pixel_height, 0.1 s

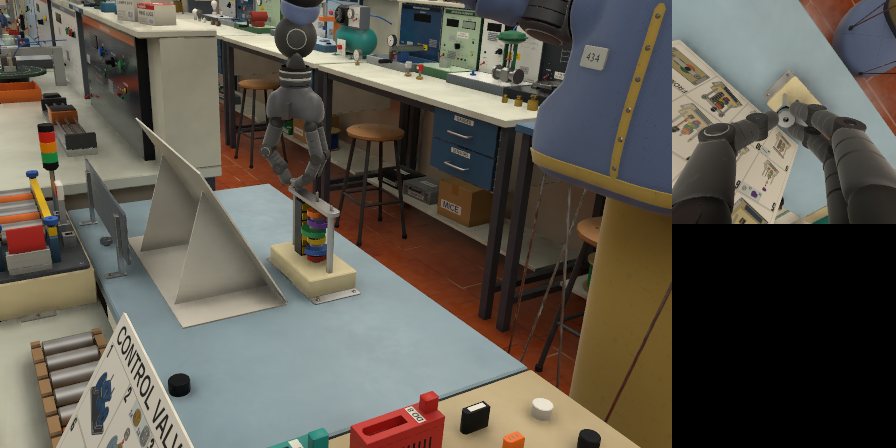R -69 383 1218, 0 100 0, 95 0 -32, 11, tips 0 -18 176, 15 16 177, -15 15 177. Base. Camera 567, 1 37 93, 100 -3 0

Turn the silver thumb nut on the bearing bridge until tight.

R294175185500503500489t500524489i500481492m500483493 B500500500
